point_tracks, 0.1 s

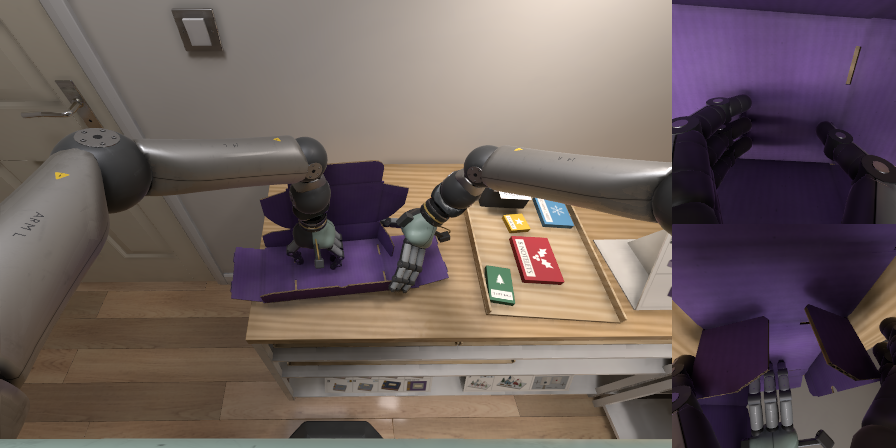R 118 75 780, -57 62 54, 20 74 -64, 126, tips 0 -90 135, 23 88 137, 0 88 137, -23 96 133. L -47 83 798, 1 60 80, -100 8 -5, 61, tips 0 40 145, 23 -38 146, 0 -39 147, -23 -39 147. Base. Head 0 53. Camera 1506, 0 -60 -80
0: (419.9, 223.4, 0.715)
1: (375.8, 231.3, 0.827)
2: (393.8, 280.6, 0.733)
3: (0.000, -0.090, 0.135)
4: (0.023, 0.088, 0.137)
5: (0.000, 0.088, 0.137)
6: (-0.023, 0.096, 0.133)
10: (312.8, 228.1, 0.702)
11: (299.0, 258.5, 0.795)
12: (332.4, 255.7, 0.800)
13: (0.000, 0.040, 0.145)
14: (0.023, -0.038, 0.146)
15: (0.000, -0.039, 0.147)
16: (-0.023, -0.039, 0.147)
base: (0.000, 0.000, 0.000)
head: (0.000, 0.920)

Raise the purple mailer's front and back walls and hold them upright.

0: (419.3, 223.5, 0.716)
1: (375.3, 231.4, 0.828)
2: (393.4, 280.8, 0.734)
3: (0.000, -0.082, 0.140)
4: (0.023, 0.084, 0.139)
5: (0.000, 0.083, 0.140)
6: (-0.023, 0.088, 0.138)
10: (312.3, 231.1, 0.709)
11: (298.2, 261.2, 0.802)
12: (331.4, 258.7, 0.807)
13: (0.000, 0.041, 0.146)
14: (0.023, -0.039, 0.147)
15: (0.000, -0.039, 0.148)
16: (-0.023, -0.040, 0.148)
head: (0.003, 0.920)
